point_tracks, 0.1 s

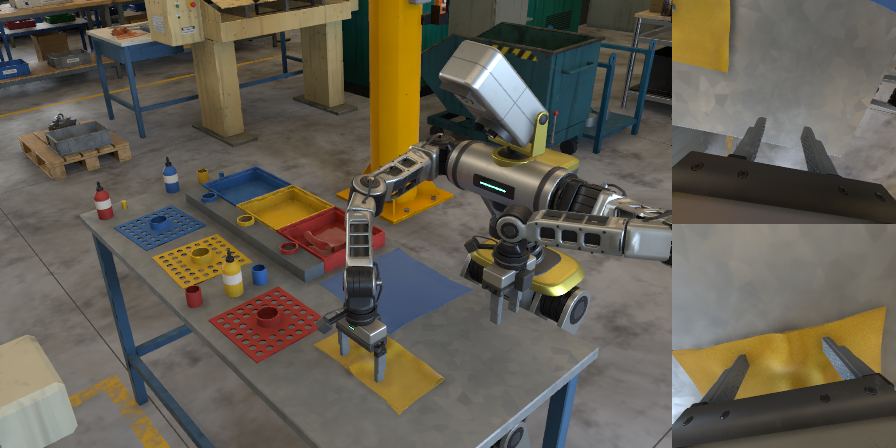R 55 299 1318, 4 88 47, -64 -35 69, 102. L 350 182 1264, 4 88 48, 77 -33 54, 50. Base. Camera 904, -4 -88 -47
0: (359.5, 316.7, 1.261)
1: (379.8, 376.0, 1.276)
2: (342.3, 347.7, 1.360)
10: (509.4, 261.5, 1.207)
11: (513.9, 303.8, 1.283)
12: (493.1, 317.5, 1.245)
base: (0.000, 0.000, 0.000)

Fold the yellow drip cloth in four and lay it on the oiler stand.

0: (359.4, 317.1, 1.262)
1: (380.9, 377.2, 1.274)
2: (341.3, 347.3, 1.363)
10: (509.3, 261.5, 1.207)
11: (513.9, 303.8, 1.283)
12: (493.1, 317.5, 1.245)
